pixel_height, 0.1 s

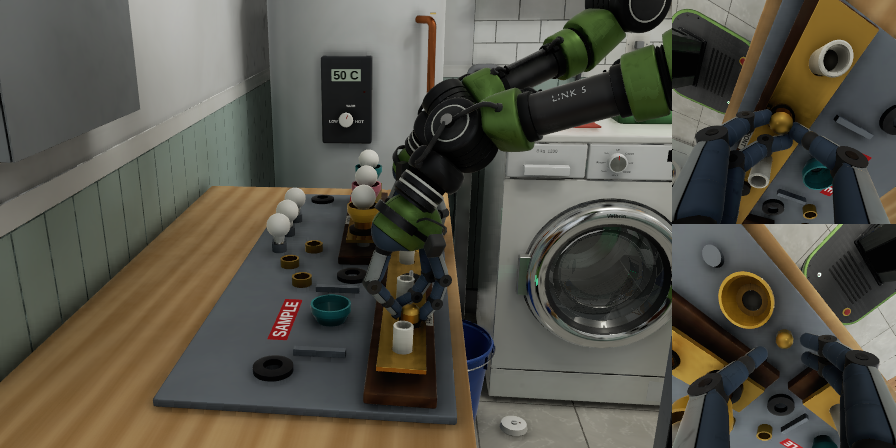R 134 406 1124, 0 100 0, 70 0 -71, 36, tips 0 -27 145, 12 26 147, -12 26 146. L 86 396 800, 0 100 0, -96 0 -27, 4, tips 0 12 142, 12 -20 146, -12 3 137. Base. Camera 470, 0 33 94, 100 1 0

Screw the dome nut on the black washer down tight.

R414230063500500500501t500500500i500500500m500500500 L407310073500526500496t500477488i500531487m500502500 B500500500
